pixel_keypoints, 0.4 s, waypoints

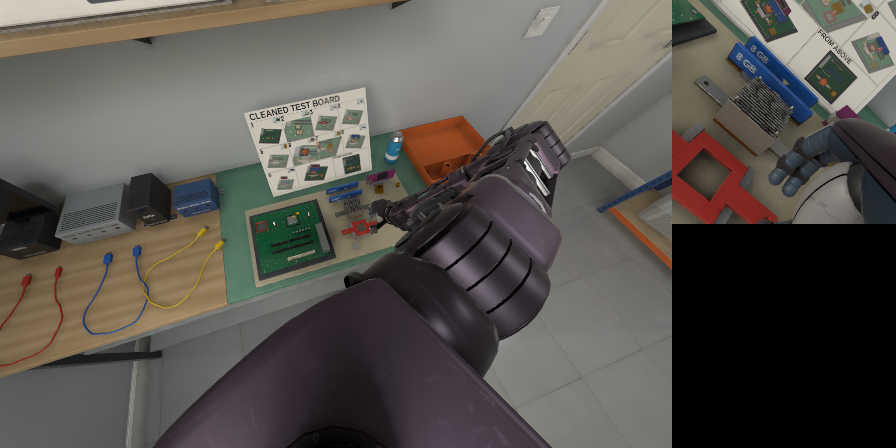R 137 -16 775, 0 48 88, -30 -84 46, 26, tips 13 20 105, 20 59 105, 5 59 105, -8 34 55, -18 33 49. Base. Head -42 62. Camera 728, 0 -47 -88

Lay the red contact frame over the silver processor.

R542470539540507531534488536t500500500i500500500m500500500r500500500l501501500 B500500500
